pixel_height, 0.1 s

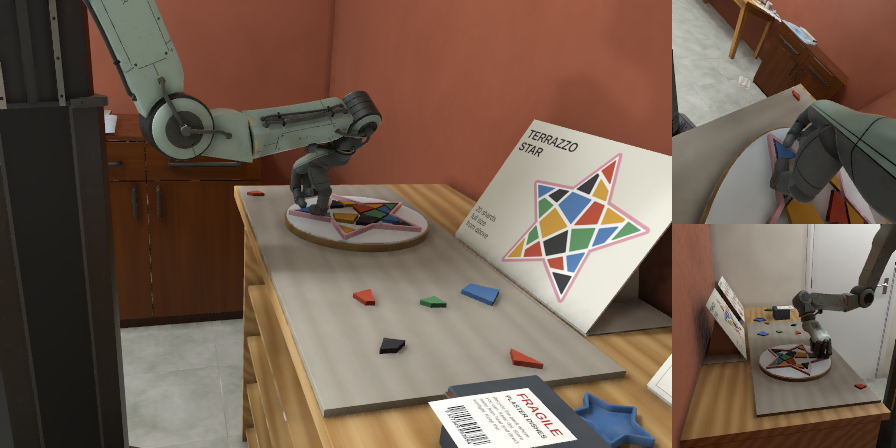R -34 370 1109, -1 100 0, -57 0 82, 10, tips 23 35 129, 24 75 130, 8 54 76, -13 52 68. Base. Camera 409, 2 34 94, 100 -7 0

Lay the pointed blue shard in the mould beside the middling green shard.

R308210039500500500501t500499500i500502500m500500500r500500501 B500500500
